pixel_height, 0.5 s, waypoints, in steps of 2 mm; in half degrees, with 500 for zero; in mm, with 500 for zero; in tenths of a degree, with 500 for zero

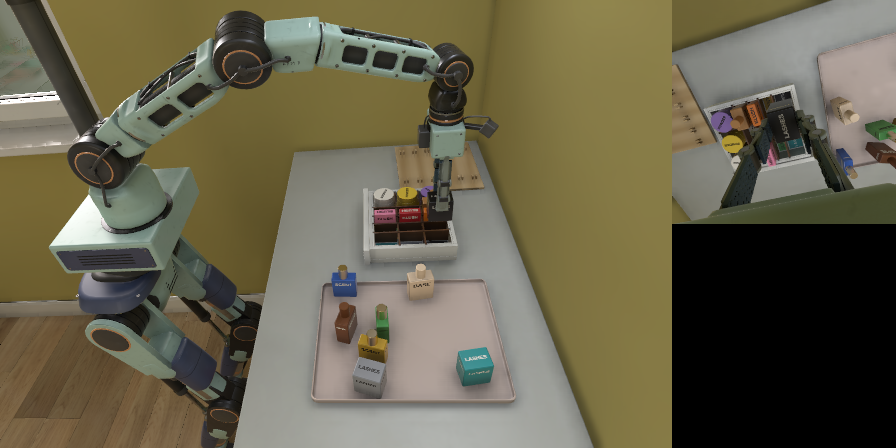R 168 599 766, 0 100 0, -4 0 -100, 39. Base. Camera 1589, -6 65 76, 100 10 0

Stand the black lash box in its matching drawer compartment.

R439219459500500500497 B500500500
